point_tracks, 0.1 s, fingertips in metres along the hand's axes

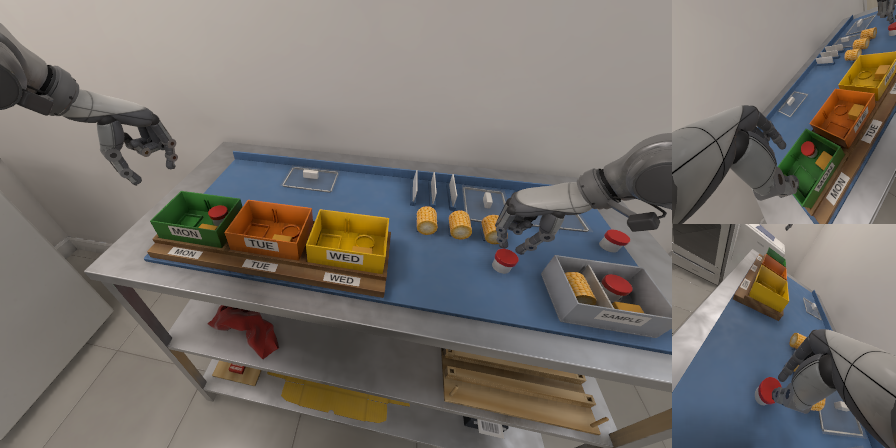R 346 41 565, 0 74 67, -85 -36 39, 4, tips 16 36 134, 17 65 135, 7 47 80, -11 44 71. L -326 -97 515, 0 74 67, -58 55 -60, 28, tips 14 -20 134, 16 -82 135, 7 -47 80, -11 -44 71. Base. Head 0 42. Camera 487, 0 -74 -67
0: (541.8, 194.1, 0.485)
1: (519.0, 246.2, 0.561)
2: (505.7, 241.5, 0.570)
3 thumb: (0.016, 0.036, 0.134)
4 index: (0.017, 0.065, 0.135)
5 middle: (0.007, 0.047, 0.080)
6 ring: (-0.011, 0.044, 0.071)
10: (117.4, 99.0, 0.434)
11: (138.3, 174.6, 0.500)
12: (164.4, 162.7, 0.529)
13 thumb: (0.014, -0.020, 0.134)
14 index: (0.016, -0.082, 0.135)
15 middle: (0.007, -0.047, 0.080)
16 ring: (-0.011, -0.044, 0.071)
base: (0.000, 0.000, 0.000)
head: (-0.002, 0.732)

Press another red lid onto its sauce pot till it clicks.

0: (540.7, 195.9, 0.487)
1: (518.3, 247.5, 0.563)
2: (504.9, 242.8, 0.573)
10: (117.4, 99.0, 0.434)
11: (138.3, 174.5, 0.500)
12: (164.3, 162.7, 0.530)
